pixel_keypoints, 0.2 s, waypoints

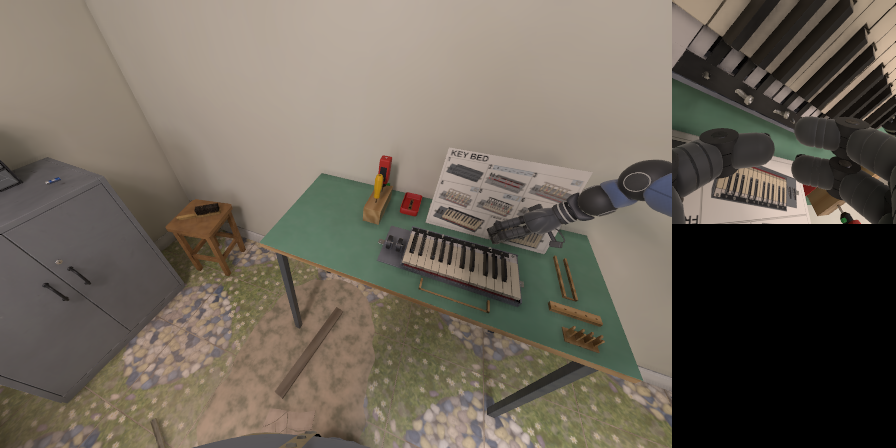R 529 47 832, -51 40 76, -84 -8 -53, 13, tips 0 -18 159, 15 17 160, -15 17 160. Base. Camera 704, -1 -73 -69

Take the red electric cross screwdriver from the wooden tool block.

R692493489660519496651518497t500500500i500500500m500500500 B500500500
